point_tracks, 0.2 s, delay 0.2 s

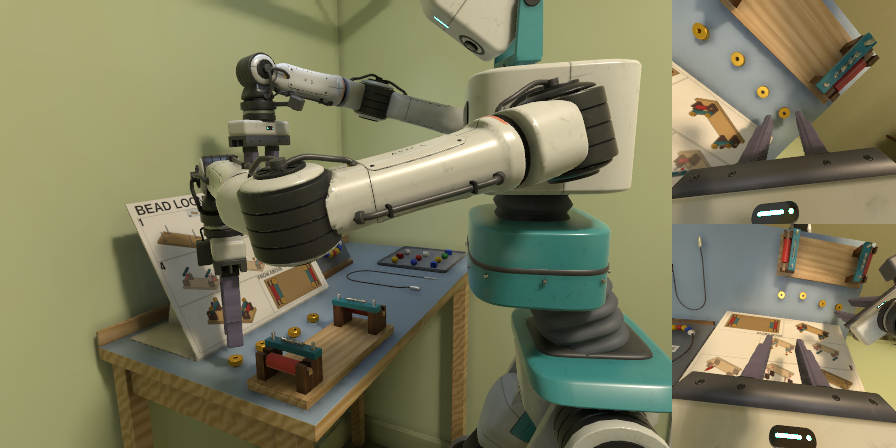R -143 -37 879, 4 98 18, -53 17 -83, 43. L -169 179 716, 4 98 18, 32 16 -93, 43. Base. Camera 358, -4 -98 -18
0: (260.2, 144.1, 0.857)
1: (274.3, 202.4, 0.905)
2: (253.6, 206.6, 0.853)
10: (226.4, 261.1, 0.695)
11: (234.4, 339.4, 0.687)
12: (230.4, 324.5, 0.745)
base: (0.000, 0.000, 0.000)

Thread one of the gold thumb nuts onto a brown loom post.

0: (260.2, 144.1, 0.857)
1: (274.3, 202.4, 0.905)
2: (253.6, 206.7, 0.853)
10: (227.0, 273.2, 0.698)
11: (234.9, 351.3, 0.690)
12: (231.0, 335.5, 0.748)
